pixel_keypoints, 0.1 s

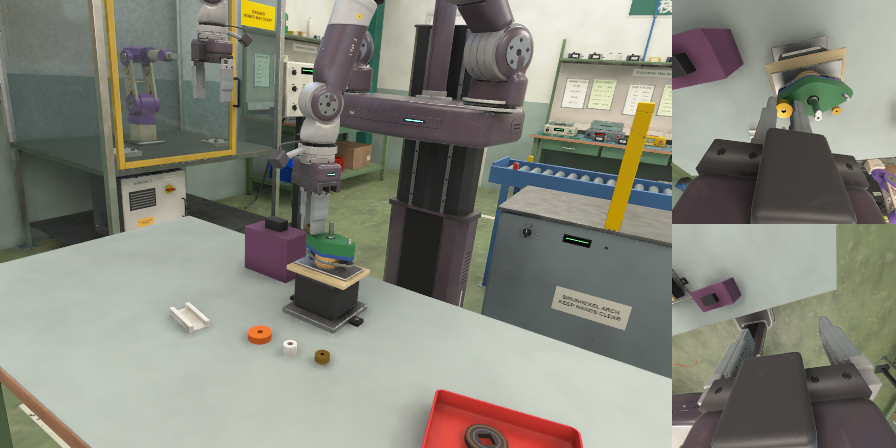R -295 -307 1075, -8 94 32, -77 -26 58, 94. L -43 2 848, -7 95 31, 56 30 -78, 22. Base. Camera 438, 7 -95 -31

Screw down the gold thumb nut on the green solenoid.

R376227500 L480406500484507493468493506 B500500500
